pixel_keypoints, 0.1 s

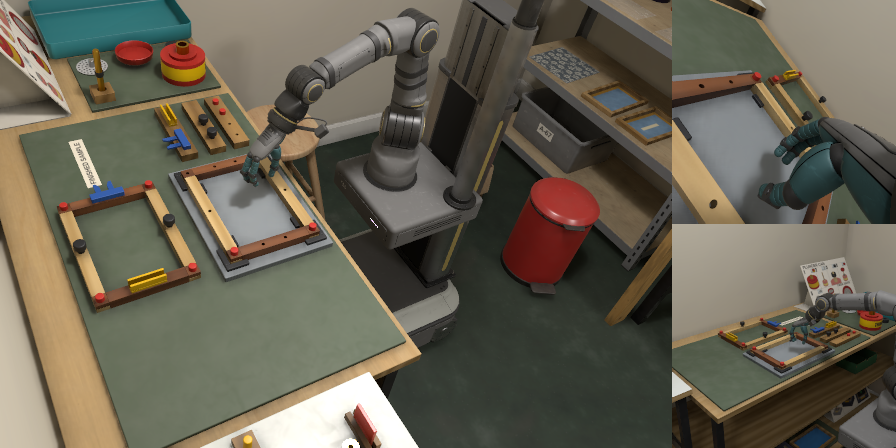R -157 -102 1338, -12 69 71, -75 40 -52, 33, tips 13 16 105, 20 62 105, 6 63 105. Base. Camera 985, 13 -69 -71

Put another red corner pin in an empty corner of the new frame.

R420333529429395526405404528t500500500i500500500m500500500
